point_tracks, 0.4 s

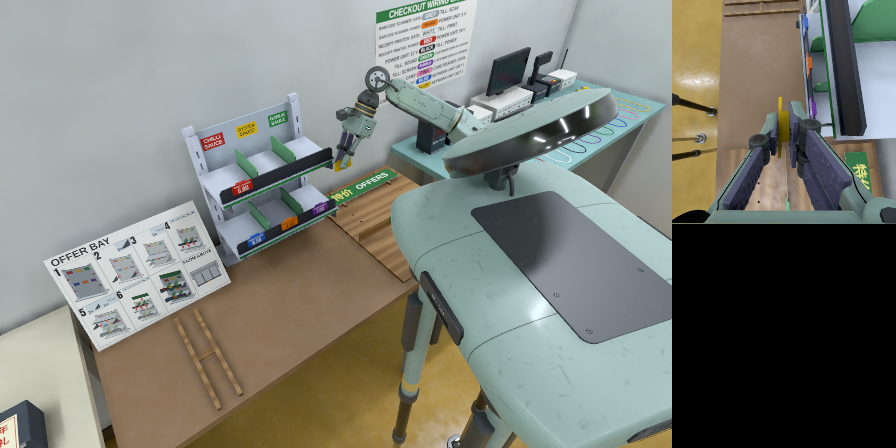R 19 -186 1122, -39 85 35, -54 -52 66, 10. Base. Camera 983, -5 -75 -66
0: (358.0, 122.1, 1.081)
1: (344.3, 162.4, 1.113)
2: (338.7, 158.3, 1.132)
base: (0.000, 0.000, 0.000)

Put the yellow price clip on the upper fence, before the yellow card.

0: (324.2, 111.8, 1.019)
1: (309.4, 153.9, 1.054)
2: (305.8, 151.1, 1.067)
